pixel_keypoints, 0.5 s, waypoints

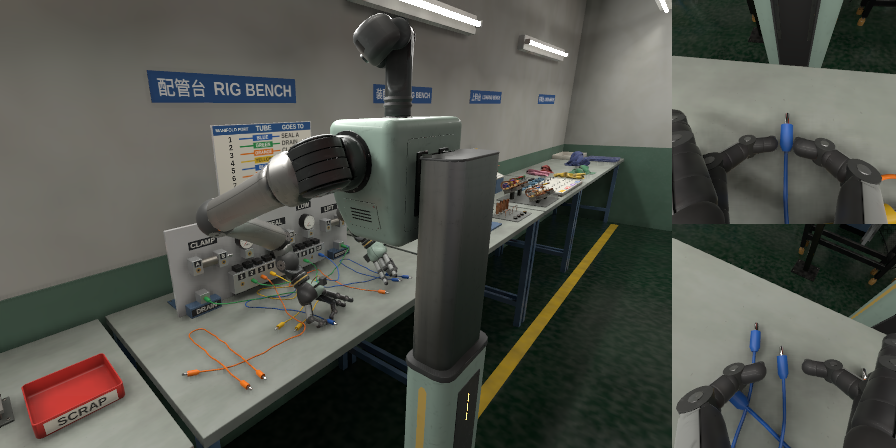R 231 195 1410, 62 78 -9, -28 11 -95, 36, tips 0 -28 129, 23 103 129, 0 26 131, -23 99 132. L -19 308 1146, 60 80 -11, -61 36 -71, 15, tips 0 18 128, 23 -103 129, 0 -14 131, -23 -103 129. Base. Camera 637, -2 -96 -29

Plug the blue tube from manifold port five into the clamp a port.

R539537500559571504557577496t500500500m500500500r500505496 L471599500492647505496641496t500493497i500502502m500513494r500502502 B500500500
